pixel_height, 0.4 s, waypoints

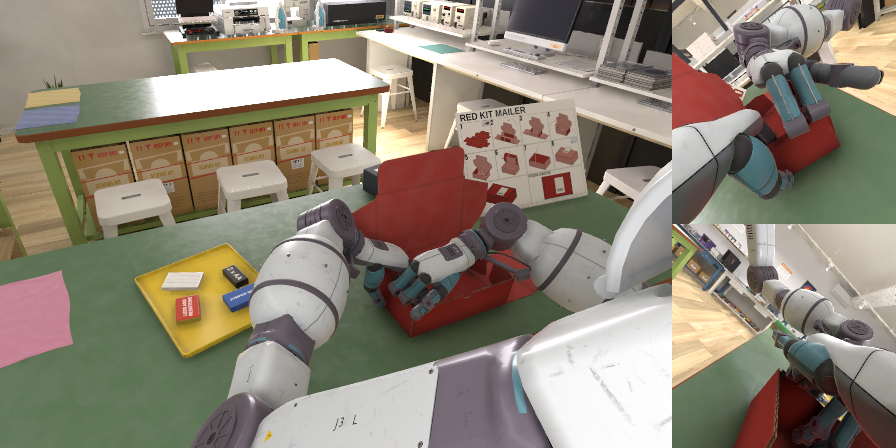R 136 629 696, -51 86 -6, -76 -48 -44, 0, tips 83 118 99, 32 62 89, 7 63 92. L 107 659 762, 7 100 6, -90 9 -42, 6, tips 21 -44 152, 29 -70 153, 6 -70 153. Base. Camera 685, 0 53 85, 100 1 0

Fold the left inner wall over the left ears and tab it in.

R404316031500500499500i500499501m499498501 L386298023500500500494t500497499i500503499m500504499 B500500500
